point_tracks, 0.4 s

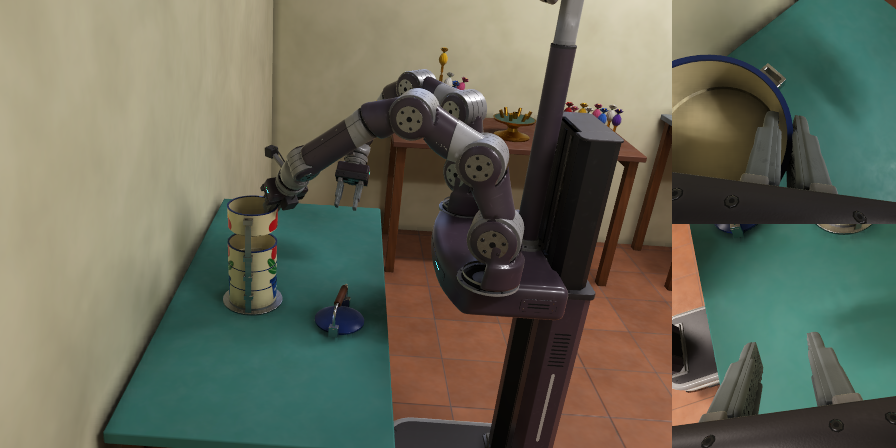R 29 -59 1855, -21 93 -29, -97 -17 15, 42. L -159 -43 1573, -40 40 83, 85 -18 50, 12. Base. Camera 877, 5 -91 -42
0: (353.3, 165.6, 1.890)
1: (355.4, 204.7, 1.850)
2: (334.6, 201.1, 1.860)
10: (286.9, 183.8, 1.474)
11: (276.4, 204.5, 1.582)
12: (264.6, 206.7, 1.565)
base: (0.000, 0.000, 0.000)

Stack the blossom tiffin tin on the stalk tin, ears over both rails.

0: (353.4, 165.6, 1.890)
1: (355.5, 204.7, 1.850)
2: (334.6, 201.1, 1.860)
10: (287.0, 187.7, 1.479)
11: (274.2, 208.5, 1.583)
12: (267.0, 209.8, 1.573)
